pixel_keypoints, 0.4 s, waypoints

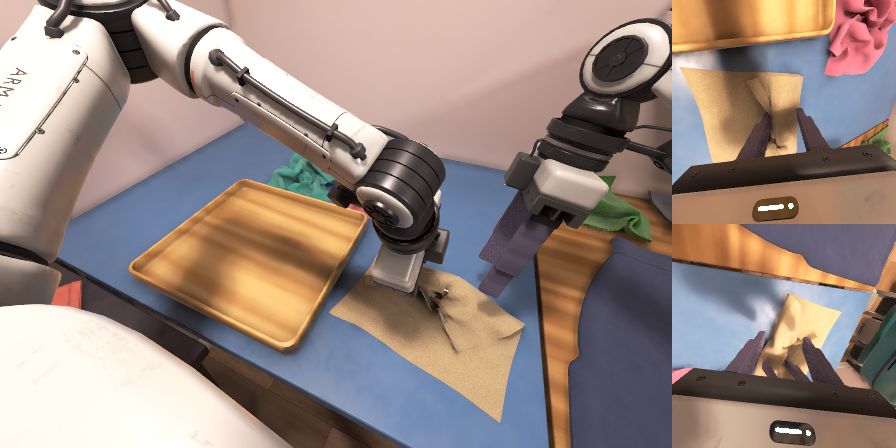R 221 64 397, -20 81 55, -42 44 -79, 69. L 130 81 463, 29 45 85, 38 -86 33, 47. Base. Head 32 42. Camera 398, 0 -74 -67

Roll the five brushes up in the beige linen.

R714462461660539483661599492 L576511540581548521572595505 B500500500 E501500
